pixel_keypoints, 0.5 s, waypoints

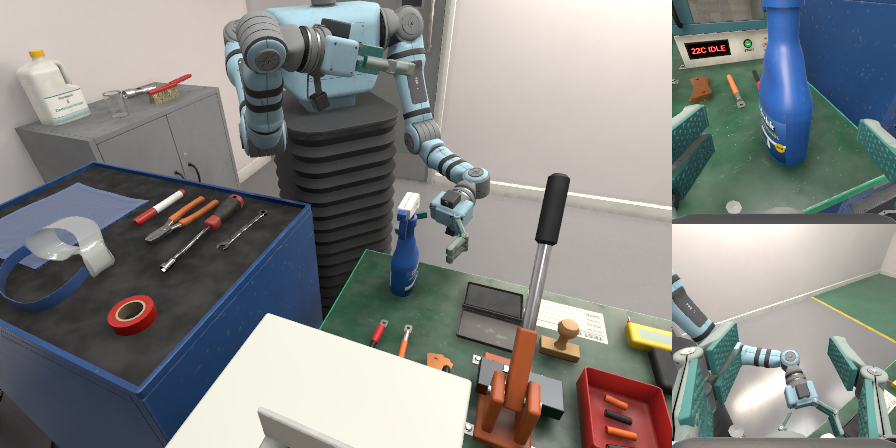R 92 -274 634, 84 -10 53, 51 47 -72, 79. L 183 42 797, -67 61 -42, -71 -38 60, 120. Camera 580, -5 -82 -57

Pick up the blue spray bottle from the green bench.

R493246500 L599500468541533470595576465
